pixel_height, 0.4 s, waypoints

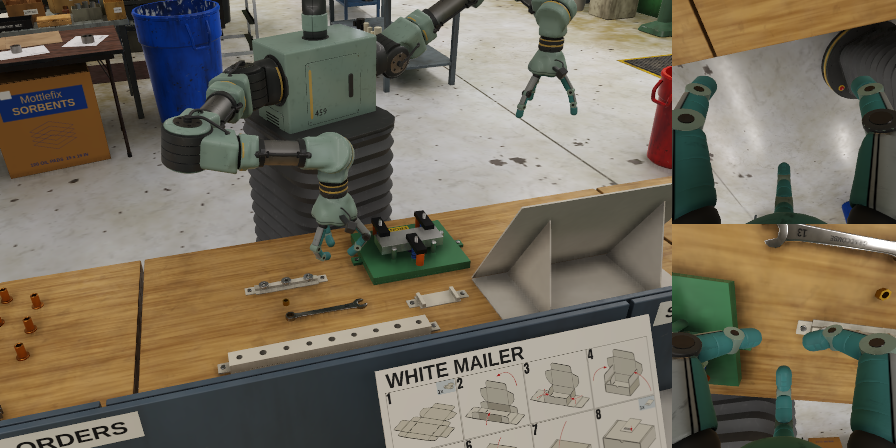R -22 719 1067, 0 100 0, -99 0 15, 45, tips 0 -34 136, 25 15 132, -25 14 133. L 527 553 1491, 0 100 0, -83 0 -56, 142, tips 0 82 147, 71 -41 147, -71 -41 147. Base. Camera 788, -2 52 86, 100 3 0

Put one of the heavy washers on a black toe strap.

R310263051500514500497t500503497i498499500m502500500 L540105235500500500500 B500500500
